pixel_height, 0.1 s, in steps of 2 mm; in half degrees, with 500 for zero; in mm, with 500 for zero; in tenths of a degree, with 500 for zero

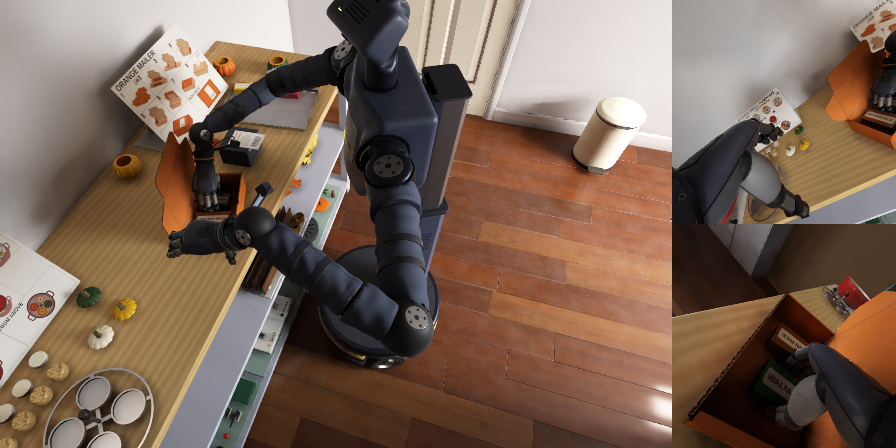R -427 1075 883, -1 100 0, 2 0 -100, 50, tips 16 12 124, 21 77 125, 4 77 124, -13 76 121, -27 77 109. L -304 763 489, -25 97 7, 93 26 -26, 96, tips 15 12 123, 21 -106 124, 4 -107 125, -12 -107 122, -28 -104 102. Base. Camera 1951, -3 81 59, 100 3 0

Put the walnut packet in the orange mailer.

R217201436500499499502t500498500i500502500m500502500r500501500l500502500 L205250594500500500500t500500500i500500500m500500500l500500500
